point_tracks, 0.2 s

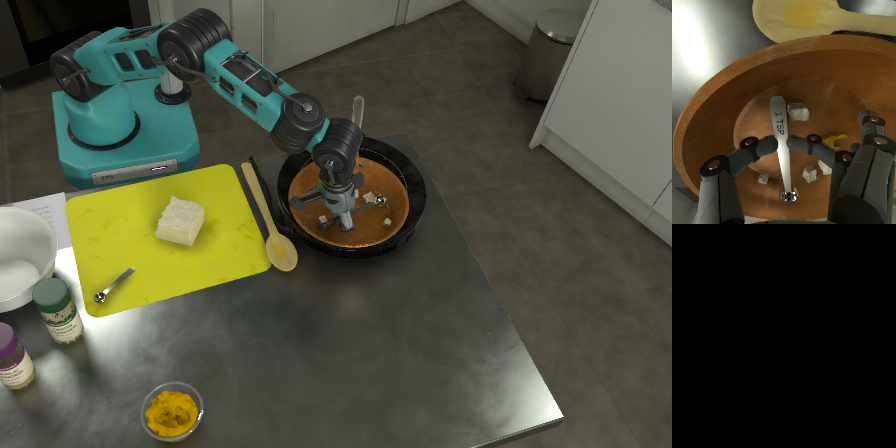R 2 -9 1305, 0 54 84, -47 -74 48, 7, tips 0 -13 108, 19 76 116, 0 9 109, -19 75 117. Camera 2001, 9 -62 -78
0: (336.1, 182.3, 1.204)
1: (339.0, 223.5, 1.299)
2: (332.6, 213.4, 1.312)
3: (0.000, -0.013, 0.108)
4: (0.019, 0.076, 0.116)
5: (0.000, 0.009, 0.109)
6: (-0.019, 0.075, 0.117)

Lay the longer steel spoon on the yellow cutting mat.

0: (333.0, 170.9, 1.190)
1: (338.9, 213.6, 1.282)
2: (334.1, 206.5, 1.293)
3: (0.000, -0.012, 0.107)
5: (0.000, 0.006, 0.107)
